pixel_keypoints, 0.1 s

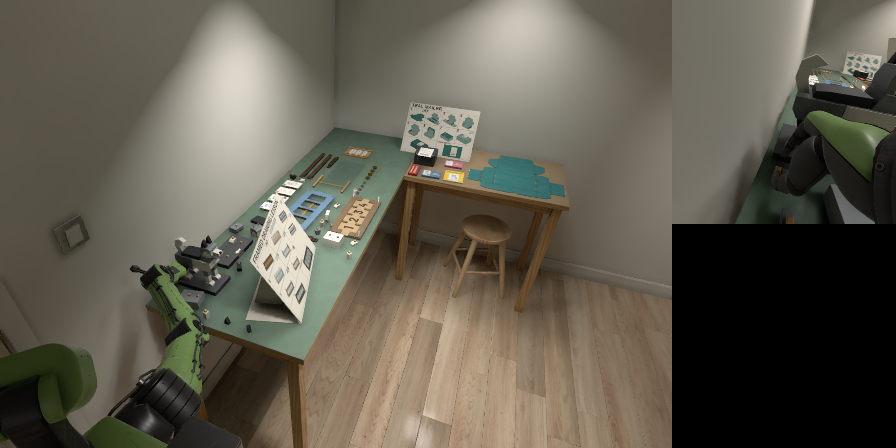R -604 212 1488, -37 58 72, 42 -59 69, 16, tips 15 25 124, 15 68 125, 6 44 74, -10 40 66. Base. Camera 1072, 2 -82 -57

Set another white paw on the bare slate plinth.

R338564505331595502340582507t500500500i500500500m500500500r500500500 B500500500
